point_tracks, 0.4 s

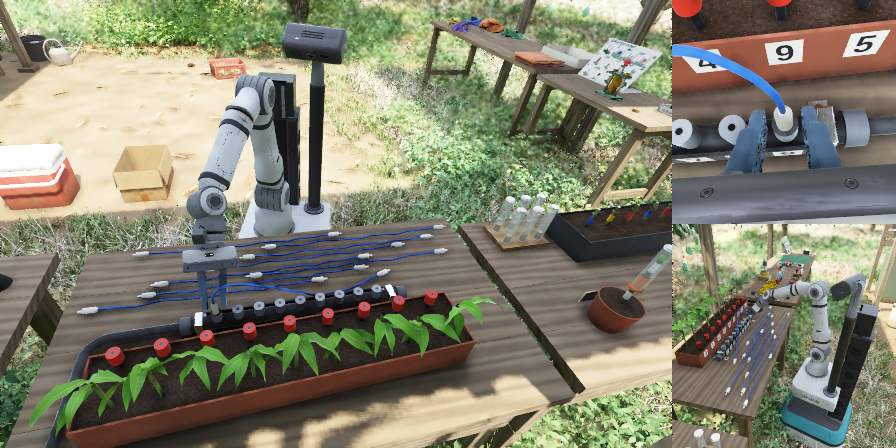R -272 176 770, 11 99 -8, -97 9 -22, 28. Base. Camera 726, 6 -77 -64
0: (209.3, 248.2, 0.780)
1: (224.7, 300.3, 0.776)
2: (202.0, 303.2, 0.765)
base: (0.000, 0.000, 0.000)

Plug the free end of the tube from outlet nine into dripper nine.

0: (209.1, 240.9, 0.782)
1: (224.2, 292.8, 0.778)
2: (201.7, 295.5, 0.768)
